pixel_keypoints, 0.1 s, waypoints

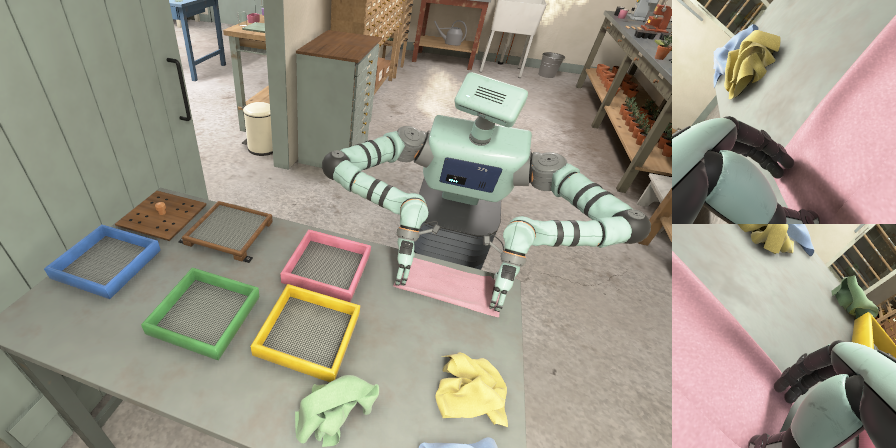R 198 155 1160, -4 77 64, -29 60 -75, 41, tips 12 12 104, 18 66 105, 3 66 106. L 447 213 1107, -4 77 64, 36 -58 73, 41, tips 13 -12 104, 18 -66 106, 4 -66 105. Base. Camera 858, 4 -77 -63

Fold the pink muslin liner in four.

R572533502567568499564586505t500500500i500500500m500500500 L669568501657601498655622504t500500500i500500500m500500500 B500501500
